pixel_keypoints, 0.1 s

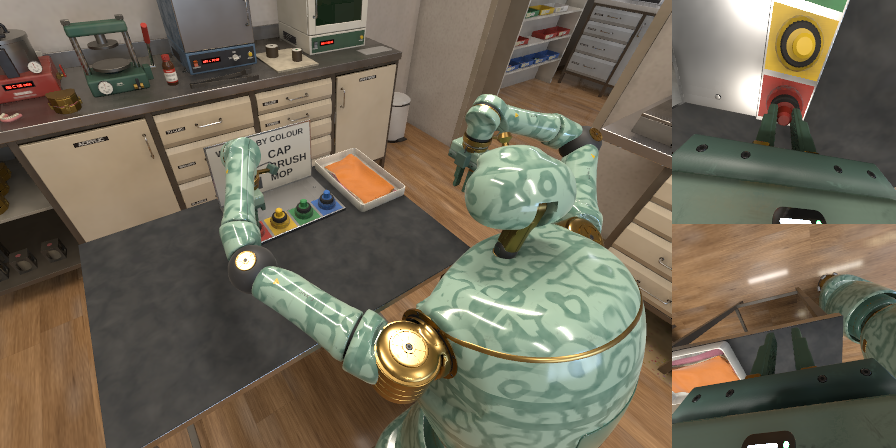R 354 -111 949, -2 73 69, 55 59 -60, 22. L -229 -8 925, -4 73 69, 55 59 -60, 19. Base. Camera 691, 2 -73 -68

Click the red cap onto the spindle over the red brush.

R635384501617434501628446501 L410447511418502515416495503 B500500500
